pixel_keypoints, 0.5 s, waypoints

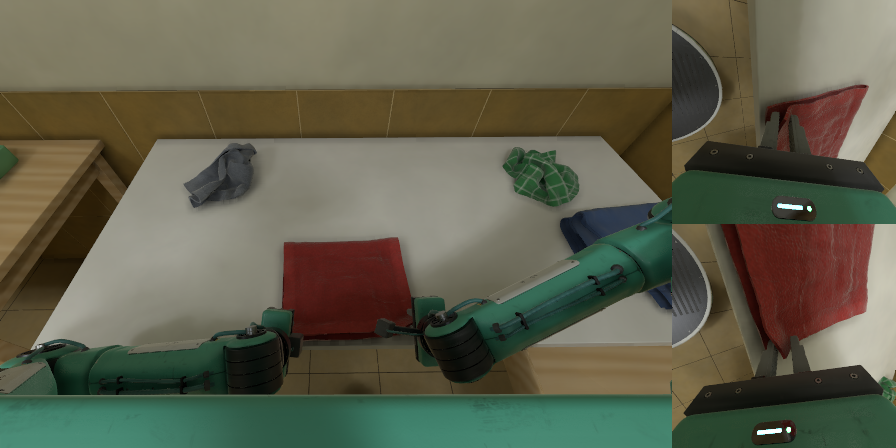R 163 200 617, -3 14 99, -5 -99 14, 20. L -99 218 603, 5 13 99, 10 -99 13, 15. Base. Head 0 52. Camera 1437, 0 -62 -78

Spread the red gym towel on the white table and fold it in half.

R597643497579666481574610504 L436664496453625504448685479 B500500500
